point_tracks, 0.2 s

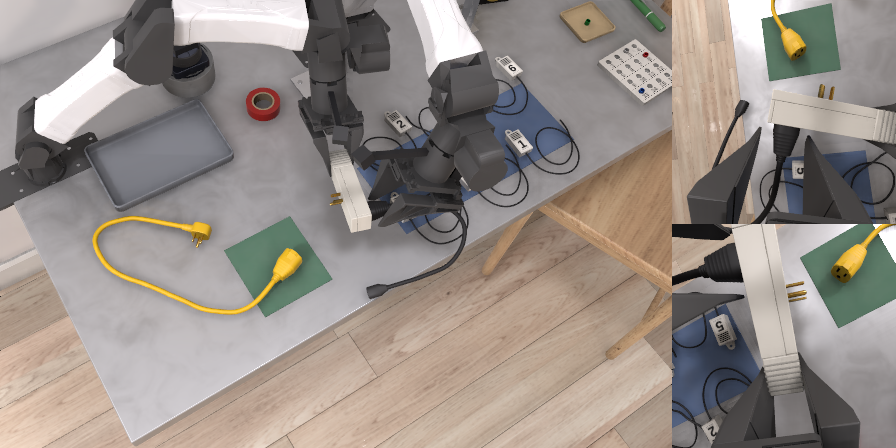R 6 -92 1122, 5 77 63, -96 21 -18, 32. L 66 -25 1060, -37 65 66, -25 -76 60, 52. Camera 1025, 6 -47 -88
0: (335.1, 100.6, 1.046)
1: (354.2, 163.1, 1.126)
2: (323.7, 169.3, 1.117)
10: (413.4, 150.7, 0.981)
11: (371.7, 189.8, 1.082)
12: (385.2, 224.8, 1.039)

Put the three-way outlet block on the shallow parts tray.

0: (335.0, 100.6, 1.046)
1: (351.2, 163.8, 1.126)
2: (326.6, 168.7, 1.118)
10: (413.6, 150.6, 0.980)
11: (371.9, 189.8, 1.081)
12: (385.4, 224.8, 1.038)
